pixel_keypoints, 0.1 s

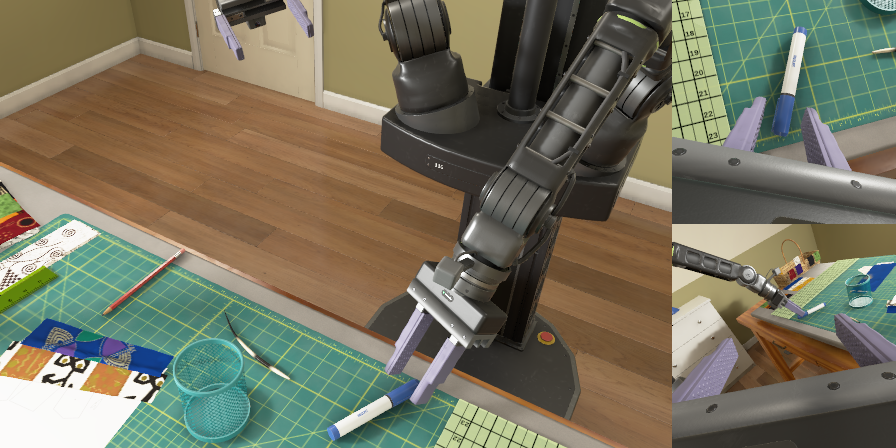R -102 -301 1020, 39 73 -56, -92 36 -17, 110. L 92 196 793, -43 84 32, -54 -52 66, 42. Camera 683, 0 -78 -62

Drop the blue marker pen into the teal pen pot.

R414165500474205500399241500 L615626508555714506585764507
